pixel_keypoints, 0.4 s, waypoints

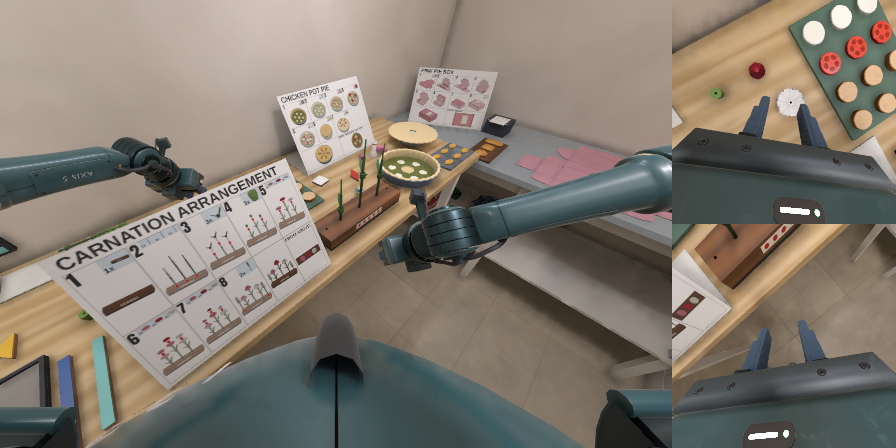R 130 66 512, -13 26 96, 97 -19 18, 39. L -400 -84 659, 0 25 97, 100 0 0, 39. Base. Head 0 46. Camera 533, 0 -70 -72

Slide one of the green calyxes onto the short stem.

R581528499544546499568538499 L333428499372455499352455499 B489521506
